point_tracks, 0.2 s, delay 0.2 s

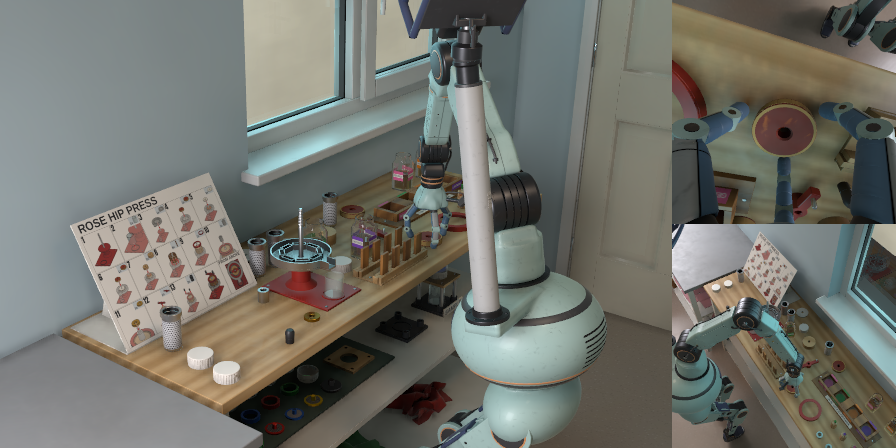R 257 33 2554, -1 92 39, -79 24 -57, 88, tips 0 -52 147, 45 26 146, -45 26 147. Base. Camera 1041, 1 -92 -39
0: (430.2, 194.3, 2.508)
1: (442.3, 230.3, 2.585)
2: (413.7, 239.8, 2.523)
3: (0.000, -0.052, 0.147)
4: (0.045, 0.026, 0.146)
5: (-0.045, 0.026, 0.147)
base: (0.000, 0.000, 0.000)

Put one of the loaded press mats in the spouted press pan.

0: (430.2, 194.4, 2.508)
1: (441.0, 230.8, 2.582)
2: (415.0, 239.5, 2.526)
3: (0.000, -0.047, 0.147)
4: (0.041, 0.023, 0.146)
5: (-0.041, 0.024, 0.147)
